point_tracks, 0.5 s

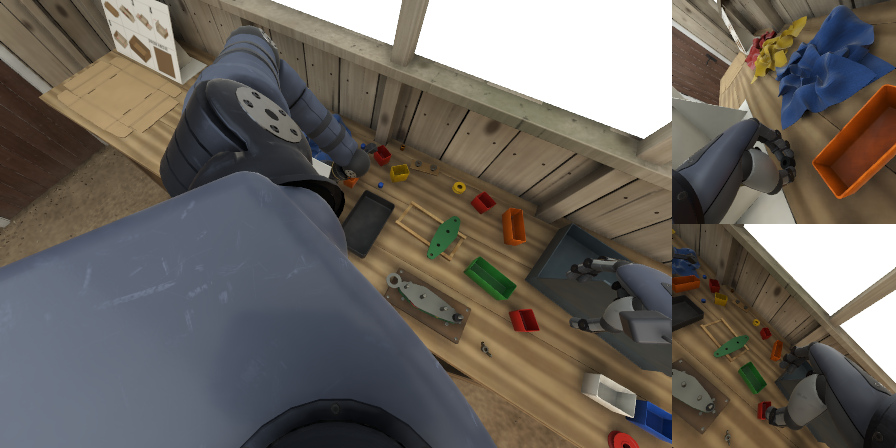R 382 117 392, 0 41 91, 39 -84 38, 60, tips 15 9 124, 24 84 125, 6 85 126, -10 40 65, -22 38 59. L -34 -132 844, -9 50 86, 74 62 -28, 13, tips 15 -32 124, 24 -58 125, 6 -61 125, -10 -40 63, -21 -40 57. Base. Head 62 66. Camera 1588, 0 -41 -91
0: (674.3, 283.1, 0.282)
1: (578.5, 323.0, 0.376)
2: (579.4, 273.9, 0.407)
3: (0.015, 0.009, 0.124)
4: (0.024, 0.084, 0.125)
5: (0.006, 0.085, 0.126)
6: (-0.010, 0.040, 0.065)
7: (-0.022, 0.038, 0.059)
10: (327.4, 158.2, 0.740)
11: (328.6, 186.7, 0.839)
12: (321.5, 181.1, 0.848)
13: (0.015, -0.032, 0.124)
14: (0.024, -0.058, 0.125)
15: (0.006, -0.061, 0.125)
16: (-0.010, -0.040, 0.063)
17: (-0.021, -0.040, 0.057)
base: (0.000, 0.000, 0.000)
head: (1.082, 1.152)

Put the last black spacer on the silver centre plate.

0: (674.3, 283.1, 0.282)
1: (578.5, 323.2, 0.376)
2: (579.4, 273.8, 0.407)
7: (-0.021, 0.038, 0.059)
10: (342.5, 151.1, 0.680)
11: (339.4, 181.2, 0.782)
12: (335.5, 176.9, 0.788)
13: (0.016, -0.042, 0.122)
14: (0.023, -0.053, 0.123)
15: (0.006, -0.057, 0.123)
16: (-0.010, -0.041, 0.058)
17: (-0.021, -0.040, 0.054)
